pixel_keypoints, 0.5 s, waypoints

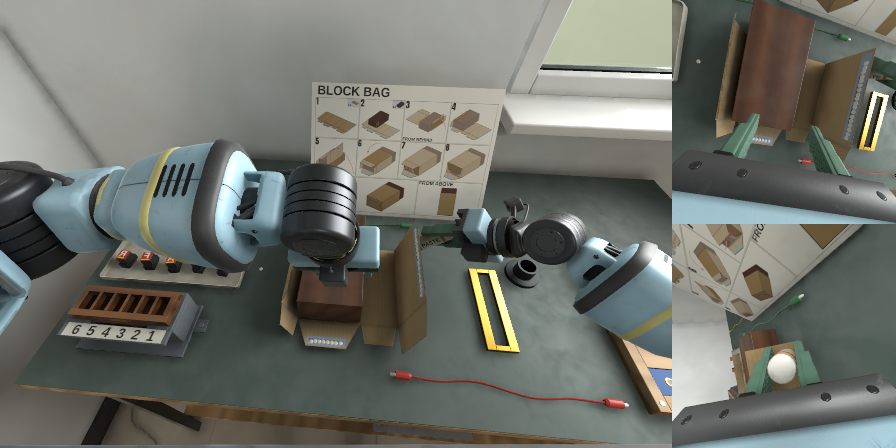R 197 24 618, -64 2 77, 65 55 53, 27. L 12 71 478, 13 40 91, 99 0 -14, 66. Base. Head 0 49. Camera 563, 0 -66 -75

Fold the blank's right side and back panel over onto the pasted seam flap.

R655517500592513512597521489 L605582398606603446548593423
